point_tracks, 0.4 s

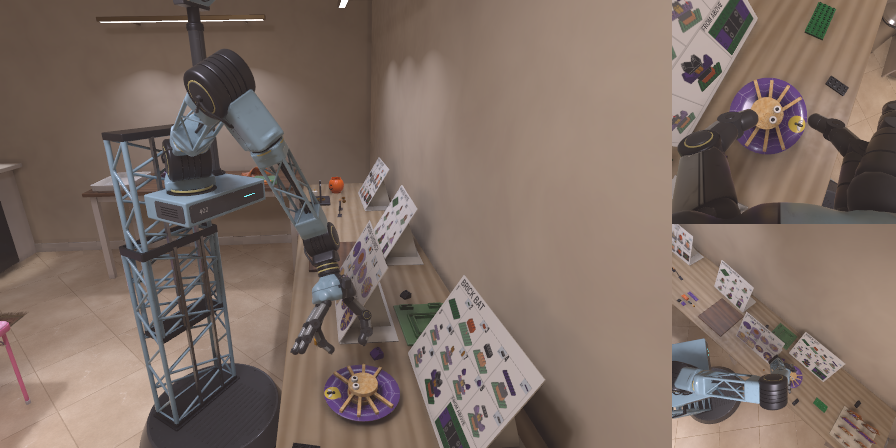R 24 303 1013, 23 94 -26, -91 12 -39, 67, tips 0 -47 173, 30 124 157, 0 43 174, -30 125 157. Base. Camera 792, -2 -94 -34
0: (333.6, 295.1, 1.043)
1: (359.7, 337.2, 1.029)
2: (328.9, 345.4, 0.996)
3: (0.000, -0.047, 0.173)
4: (0.030, 0.124, 0.157)
5: (0.000, 0.043, 0.174)
6: (-0.030, 0.125, 0.157)
base: (0.000, 0.000, 0.000)

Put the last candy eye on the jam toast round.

0: (327.8, 283.4, 1.048)
1: (361.2, 321.9, 1.041)
2: (320.5, 334.8, 0.993)
3: (0.000, -0.061, 0.176)
4: (0.030, 0.124, 0.158)
5: (0.000, 0.060, 0.178)
6: (-0.030, 0.125, 0.156)
